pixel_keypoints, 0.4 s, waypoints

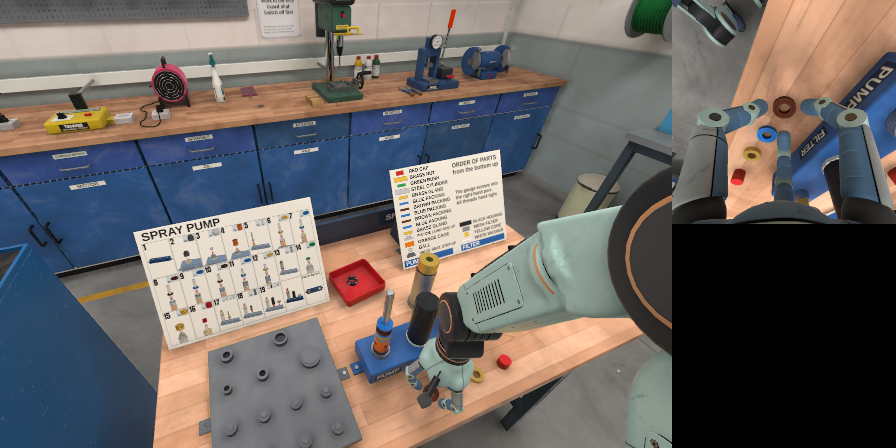R 202 335 616, 0 78 63, -34 -59 73, 43, tips 0 -30 147, 26 15 147, -25 15 147. Base. Camera 669, 0 -78 -62

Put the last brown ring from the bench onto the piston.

R607706522603767524587727516i500500499m500500500 B500500500
